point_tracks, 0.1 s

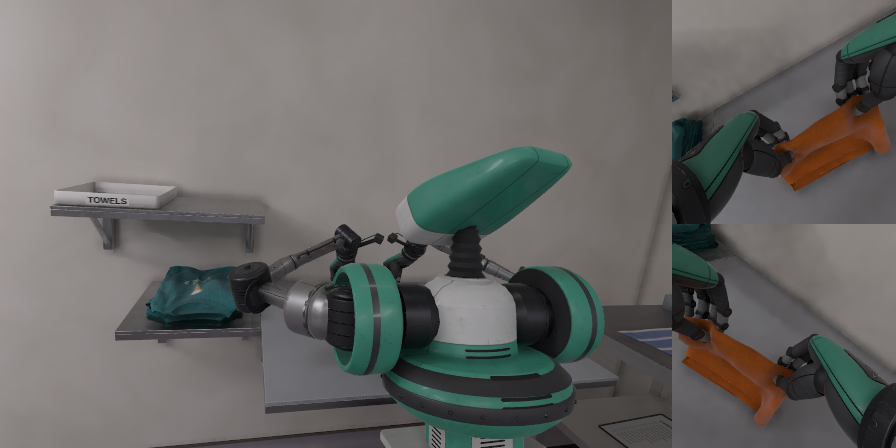R 175 217 1243, -23 97 0, -41 -10 91, 2, tips 18 41 124, 24 58 126, 3 57 125, -12 49 120, -28 53 109. L 49 213 1193, 13 98 16, 25 12 -96, 2, tips 17 -42 123, 23 -60 125, 3 -59 125, -12 -53 120, -27 -55 109. Base. Camera 1354, 9 -98 -19
0: (394.7, 252.4, 1.243)
1: (388.2, 287.5, 1.234)
2: (384.8, 285.9, 1.253)
3: (0.018, 0.041, 0.124)
4: (0.024, 0.058, 0.126)
5: (0.003, 0.057, 0.125)
6: (-0.012, 0.049, 0.120)
7: (-0.028, 0.053, 0.109)
10: (345.2, 252.8, 1.174)
11: (351.0, 289.4, 1.182)
12: (349.0, 287.3, 1.204)
13: (0.017, -0.042, 0.123)
14: (0.023, -0.060, 0.125)
15: (0.003, -0.059, 0.125)
16: (-0.012, -0.053, 0.120)
17: (-0.027, -0.055, 0.109)
base: (0.000, 0.000, 0.000)

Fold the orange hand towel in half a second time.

0: (392.8, 252.6, 1.255)
1: (387.1, 287.6, 1.242)
2: (383.9, 286.3, 1.260)
3: (0.019, 0.071, 0.108)
4: (0.020, 0.038, 0.118)
5: (0.004, 0.047, 0.120)
6: (-0.012, 0.048, 0.119)
10: (343.9, 253.2, 1.185)
11: (350.1, 289.5, 1.191)
12: (348.3, 287.9, 1.210)
13: (0.020, -0.069, 0.108)
14: (0.020, -0.042, 0.118)
15: (0.004, -0.050, 0.121)
